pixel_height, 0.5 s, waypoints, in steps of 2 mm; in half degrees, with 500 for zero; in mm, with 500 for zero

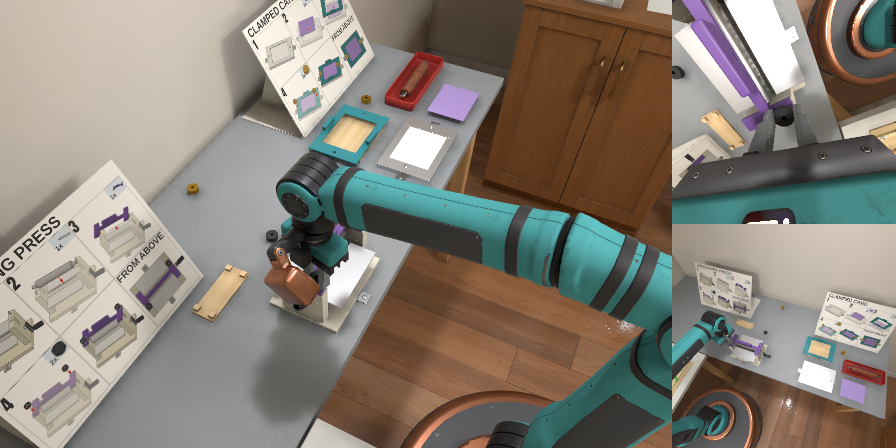R -41 858 640, 0 100 0, 76 0 -66, 26. Camera 1795, -1 75 67, 100 1 0

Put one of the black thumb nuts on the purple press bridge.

R315279464500500500474
